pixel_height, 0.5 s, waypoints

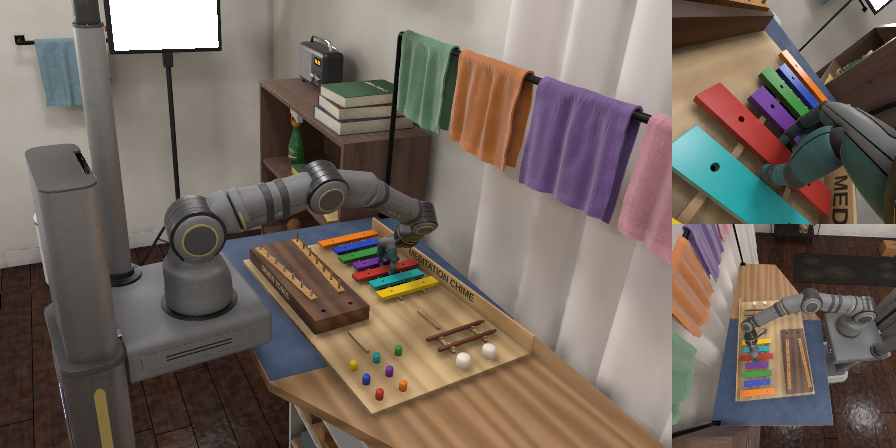R 165 807 1400, 0 100 0, -49 0 87, 17, tips 13 18 104, 12 60 105, 6 36 62. Base. Camera 838, 2 44 90, 100 -4 0

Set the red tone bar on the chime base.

R385260052500500500484t500507499i500493499m500500496 B500500500
